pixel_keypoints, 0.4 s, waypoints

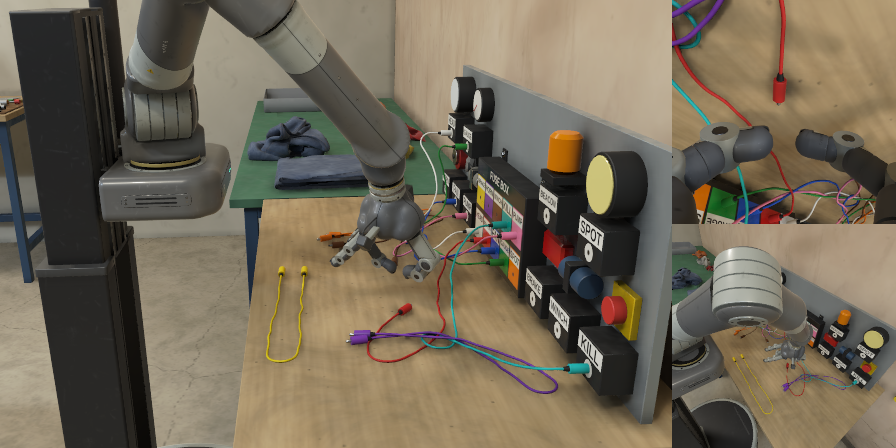R 117 88 1251, 17 80 58, -80 -23 55, 16, tips 0 -21 158, 30 122 159, 0 19 160, -30 124 157. Base. Camera 573, -1 -95 -32

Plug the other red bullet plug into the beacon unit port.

R554560522568638521555630519t500500500i500503497m500500500r500500500 B500500500
